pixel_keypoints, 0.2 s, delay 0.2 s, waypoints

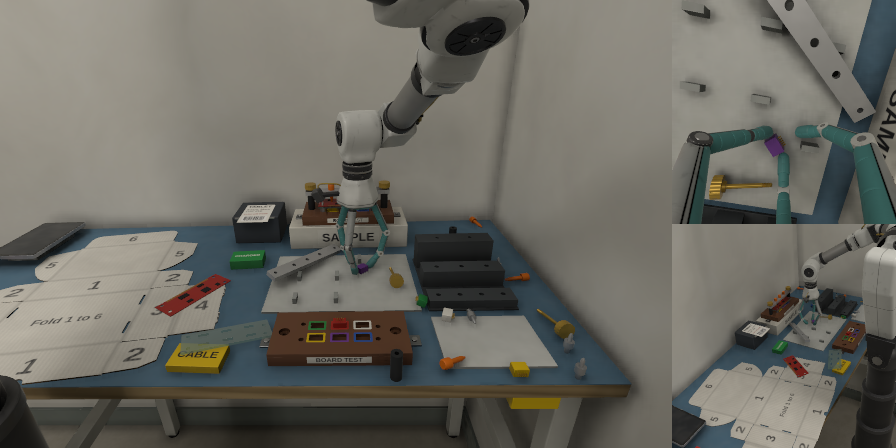R 50 90 836, 3 91 41, 36 -39 85, 33, tips 0 -23 199, 19 12 199, -20 11 199. Base. Camera 435, -4 -91 -41

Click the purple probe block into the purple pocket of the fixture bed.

R521485500518566504524551497t500504499i495497499m505497499
